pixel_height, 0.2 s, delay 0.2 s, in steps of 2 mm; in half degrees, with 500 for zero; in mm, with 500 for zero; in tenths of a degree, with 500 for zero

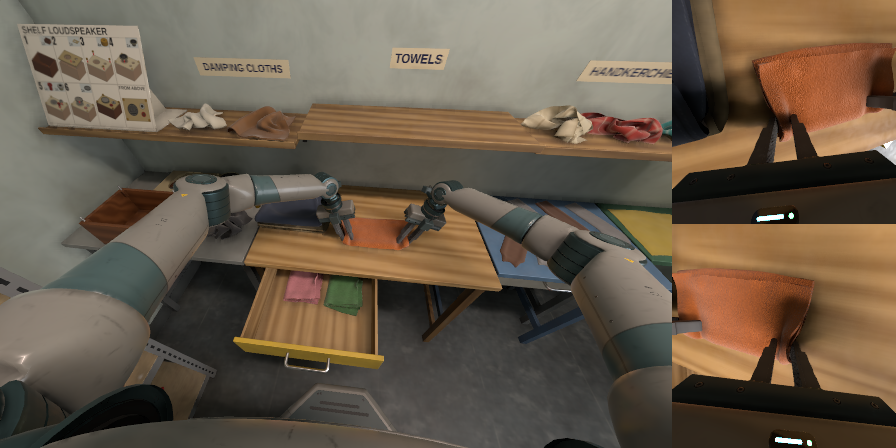R 260 687 534, -30 95 3, 95 30 -10, 26. L 42 687 556, 30 95 -3, 95 -30 -10, 26. Base. Camera 1486, 0 74 67, 100 0 0

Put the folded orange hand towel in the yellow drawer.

R401240400500500502499 L347235400500500498499 B500500500
